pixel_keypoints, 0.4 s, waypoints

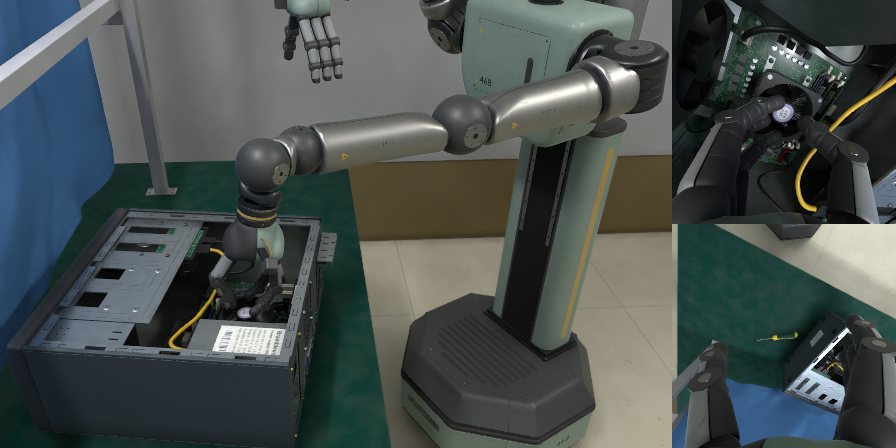R -54 -302 1106, 0 85 53, 52 45 -73, 126, tips 0 -75 145, 23 74 147, 0 74 147, -23 74 147. L -143 121 951, -16 88 45, -94 0 -35, 30, tips 0 25 145, 23 -8 147, 0 -23 146, -23 -8 147. Camera 705, 0 -85 -52

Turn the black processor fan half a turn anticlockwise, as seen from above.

R468156500 L419506496397605497425603495t500496500i500489500m500503500r500489500
